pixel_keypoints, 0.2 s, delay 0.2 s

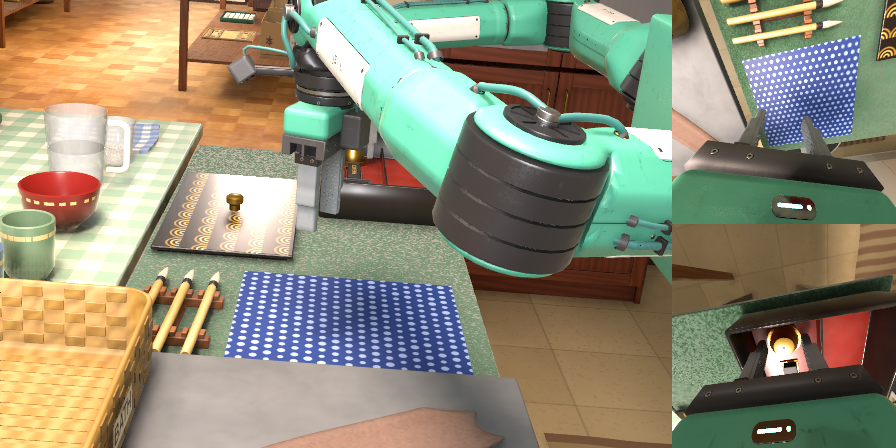R 31 -132 1731, -7 94 34, 100 7 2, 50. L -18 -15 1038, -7 93 36, 37 -31 88, 53. Base. Camera 1229, 8 -93 -35

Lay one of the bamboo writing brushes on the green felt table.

R525234487500333487540338487 L425343519435498501403509537 B500500500
